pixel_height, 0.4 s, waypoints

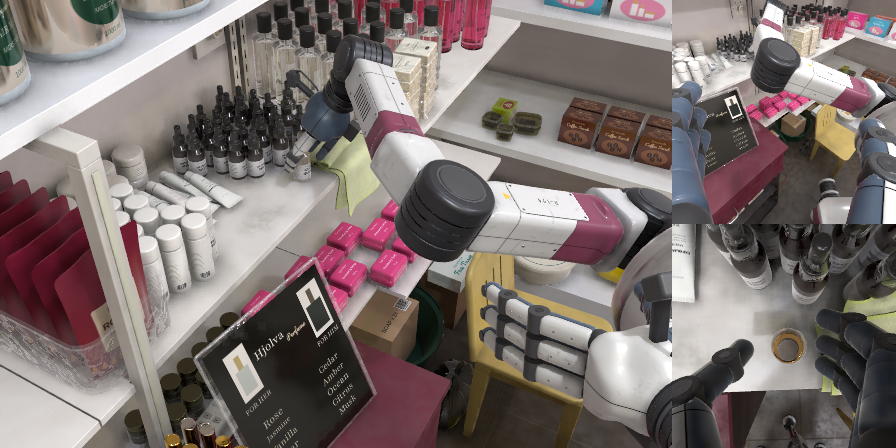R -65 683 1040, -44 87 24, 48 0 88, 52, tips 0 -35 145, 23 35 147, 0 35 147, -23 35 147. L 207 452 442, -22 25 94, 97 3 22, 126, tips 0 76 145, 23 -74 147, 0 -74 147, -23 -74 147. Camera 737, -1 63 78, 100 1 0

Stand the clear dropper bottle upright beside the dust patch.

R300156049500500500499t500500500i500499500m500499500r500499500 L572305284
